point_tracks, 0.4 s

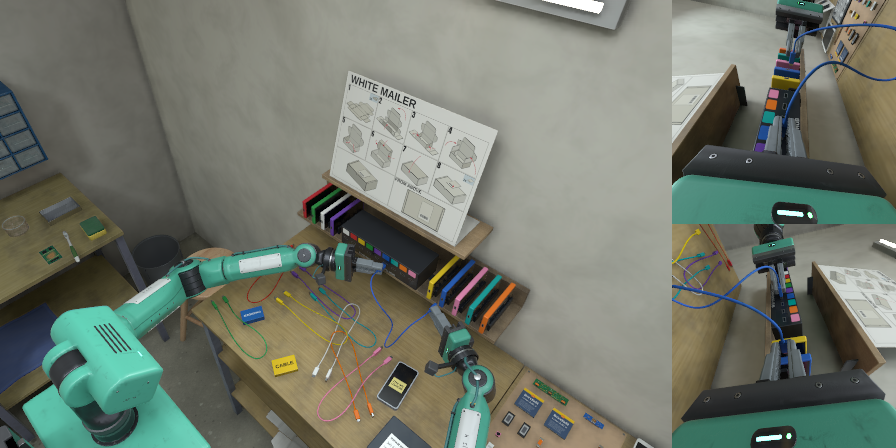R 255 230 1195, -33 -65 68, -1 -72 -69, 11. L 119 125 1303, 97 16 -20, 2 72 70, 8. Base. Camera 1256, -1 -72 -69
0: (458.0, 351.3, 1.113)
1: (433.4, 315.7, 1.206)
2: (435.0, 308.6, 1.184)
10: (336.1, 259.9, 1.327)
11: (377.2, 270.8, 1.312)
12: (377.5, 264.4, 1.293)
base: (0.000, 0.000, 0.000)

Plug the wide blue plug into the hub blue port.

0: (457.9, 351.1, 1.113)
1: (433.5, 314.3, 1.202)
2: (434.6, 309.7, 1.188)
10: (335.6, 258.8, 1.325)
11: (376.8, 268.8, 1.309)
12: (377.2, 264.2, 1.295)
base: (0.000, 0.000, 0.001)
